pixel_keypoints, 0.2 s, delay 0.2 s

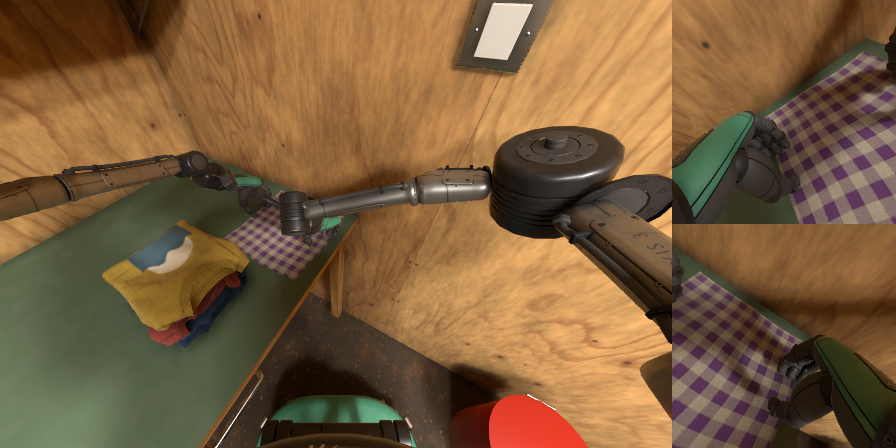R -55 31 598, -11 63 77, 48 -64 59, 35, tips 15 22 124, 21 72 126, 4 72 125, -13 73 122, -28 74 109. L -227 -45 670, 11 73 68, -56 61 -56, 35, tips 15 -22 124, 21 -72 125, 4 -72 125, -13 -73 122, -27 -75 109. Base. Head 0 40. Camera 1292, 0 -67 -74

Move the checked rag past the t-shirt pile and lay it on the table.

R481472505472530500485506508t500500500i500500500m500499500r500500500l500500500 L408425505416487501431468508t500501500i500501500m500500500r500500500l500500500 B500500500
